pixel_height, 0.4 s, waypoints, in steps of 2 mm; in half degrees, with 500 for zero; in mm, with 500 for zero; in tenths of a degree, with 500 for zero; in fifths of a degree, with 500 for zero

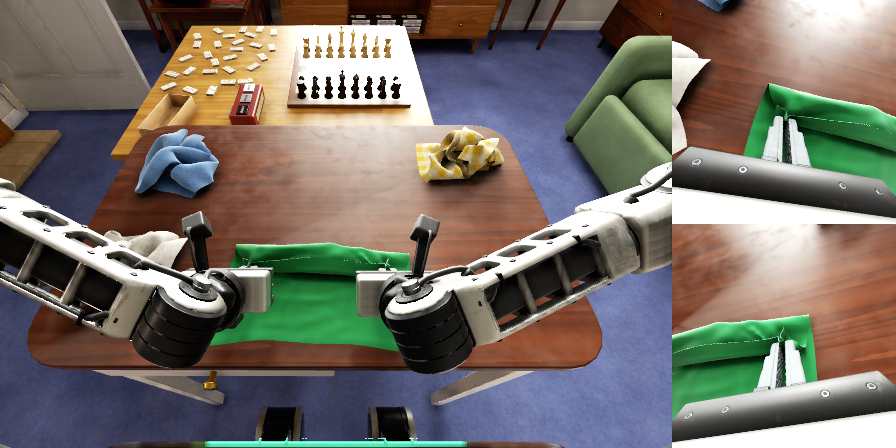R 82 437 213, 0 79 62, 100 0 0, 6. L -139 438 217, 0 79 62, 100 0 0, 6. Base. Head 0 54. Camera 1262, 0 81 58, 100 0 0

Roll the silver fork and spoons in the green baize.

R388275412500500500526 L247272412500500500526 B500500500 E501501
